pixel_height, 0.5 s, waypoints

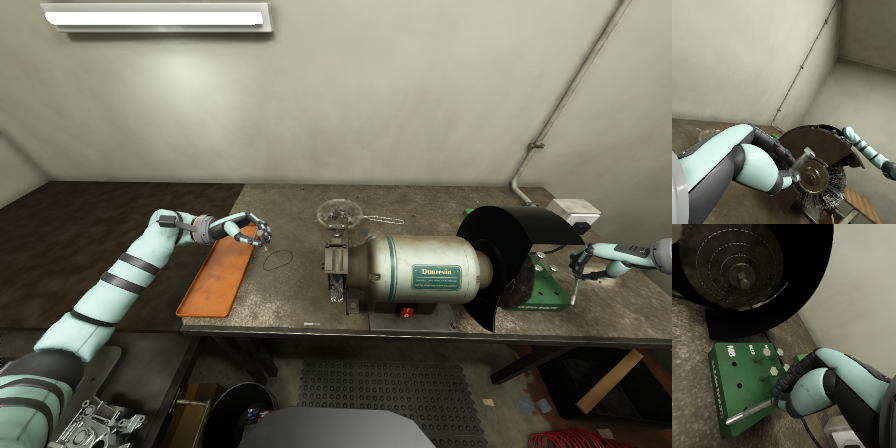R 548 424 288, 1 100 3, -49 -2 87, 0, tips 12 35 103, 17 41 104, 3 50 107. L -159 350 326, 80 20 -56, -59 14 -80, 3, tips 14 -31 104, 19 -47 105, 4 -47 105. Base. Head 2 40. Camera 551, 0 68 73, 100 0 0

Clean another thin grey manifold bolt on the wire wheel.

R581274127t502510496i500495498m501493497 L259231218475482490497t501488496i498509496m500504498 B501500500
